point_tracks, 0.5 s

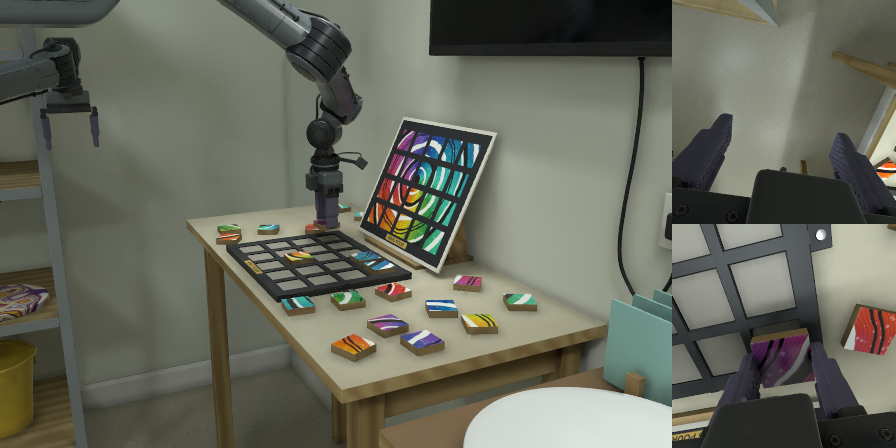R -21 -11 1515, 2 96 28, -39 -25 89, 49. L -632 -194 1518, 1 96 26, 91 -12 40, 94. Base. Camera 1246, -1 -96 -26
0: (324.7, 169.1, 1.481)
1: (331.6, 221.9, 1.485)
2: (320.8, 214.9, 1.546)
10: (65.7, 91.0, 1.486)
11: (96.9, 140.4, 1.541)
12: (45.8, 143.6, 1.495)
base: (0.000, 0.000, 0.000)

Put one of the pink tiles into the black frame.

0: (327.0, 170.1, 1.480)
1: (332.8, 222.7, 1.485)
2: (322.2, 216.5, 1.540)
10: (65.5, 91.0, 1.486)
11: (96.7, 140.4, 1.541)
12: (45.6, 143.6, 1.495)
